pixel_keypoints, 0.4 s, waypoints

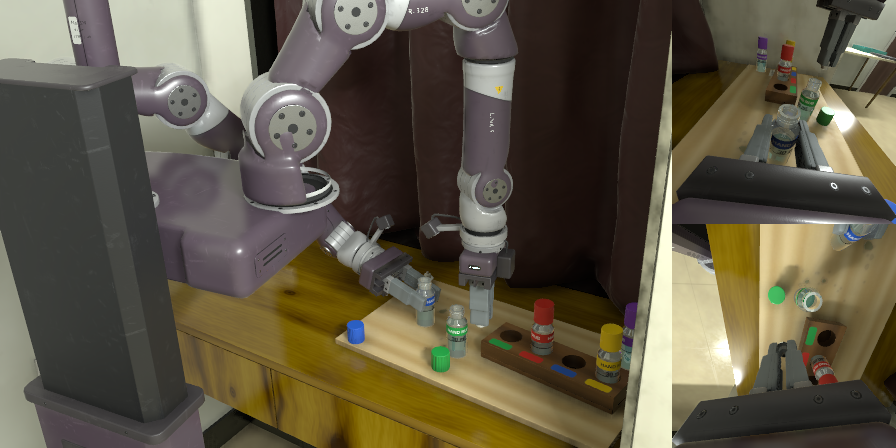R 229 142 1182, 6 91 42, 41 -41 82, 12. L 164 133 1360, 73 47 -50, -67 35 -65, 33. Base. Camera 770, -6 -91 -42

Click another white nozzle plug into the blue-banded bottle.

R611474567614577566607567563 L539559500581616501596600499
